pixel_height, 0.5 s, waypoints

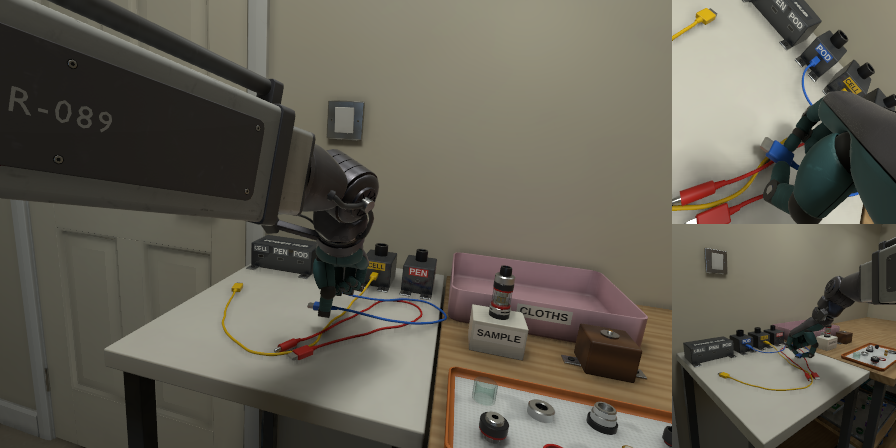R 2 266 558, -1 100 -7, 9 7 99, 0, tips 18 34 104, 19 62 103, 7 33 70, -8 29 64, -17 31 56. Base. Camera 302, 1 22 98, 100 -6 0

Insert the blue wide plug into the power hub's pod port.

R301297036501577498500t500504498i501496498m500500501r500500498l501500502 B500500500
